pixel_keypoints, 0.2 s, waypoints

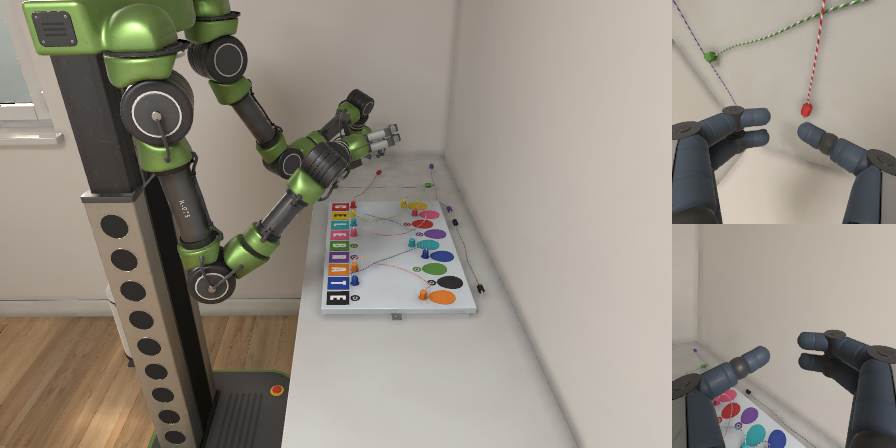R 129 -218 1149, 83 -40 39, 46 12 -88, 25, tips 0 -22 129, 12 21 130, -12 21 131. L 145 -248 1795, 54 66 53, -79 19 58, 25, tips 0 21 129, 12 -21 131, -12 -21 131. Base. Camera 1629, -3 -87 -50

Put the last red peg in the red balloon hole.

R512387499547362502559361497t500500500i500500500m500500500 L532359519535402518545402519t500500500i500499500m500499501 B500500500
